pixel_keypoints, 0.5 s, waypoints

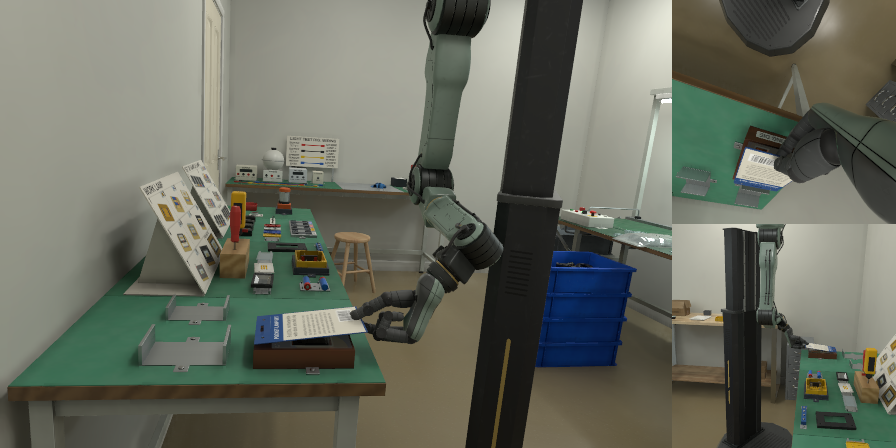R 46 183 876, -99 9 8, 8 100 -3, 0, tips 20 49 148, 23 63 149, 8 54 75, -14 51 67. Base. Camera 410, 6 -98 -19

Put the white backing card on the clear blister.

R584636500521641503523661503t503517493i502487494m500499501r500499501 B500500500
